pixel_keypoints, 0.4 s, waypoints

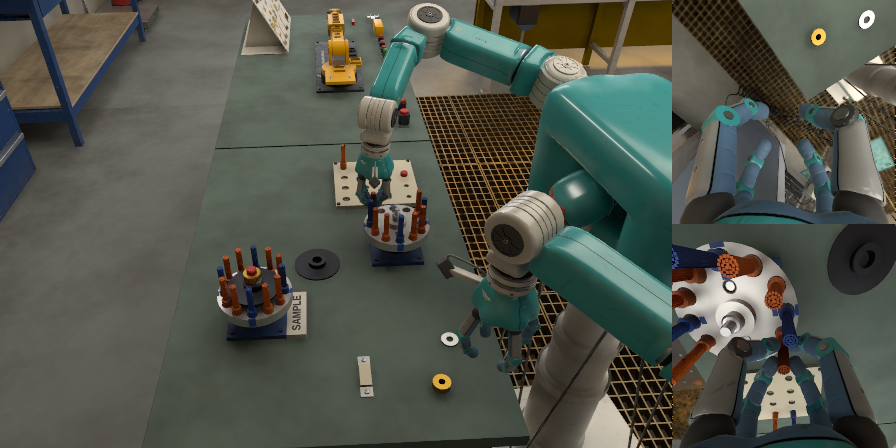R 84 -57 1297, 0 77 64, -66 -48 58, 16, tips 0 -14 123, 14 0 122, 0 15 123, -15 0 122. L 220 171 796, 1 78 62, -19 -61 77, 45, tips 0 29 123, 29 0 123, 0 -29 123, -29 0 123. Base. Camera 890, -2 -78 -62

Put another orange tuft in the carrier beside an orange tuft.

R538353476543430475529419479t500497500i503500501m500502500r497500501 L669588501646653503666710498t500500500i501500501m500499501r499500501 B500500500
